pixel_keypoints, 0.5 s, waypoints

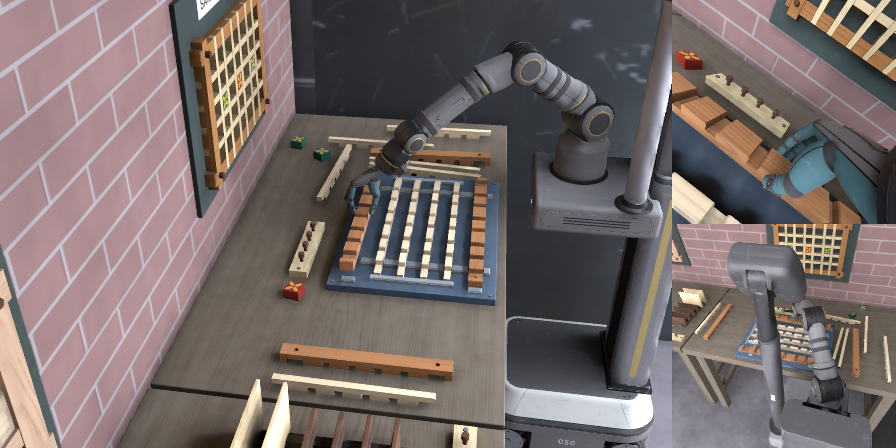R 66 -35 1969, -2 94 33, -98 -8 16, 28, tips 13 19 105, 18 59 106, 3 60 105. Base. Camera 1072, -2 -84 -54

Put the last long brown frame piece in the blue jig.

R527407499533477501520476499t501506499i500495499m500499500
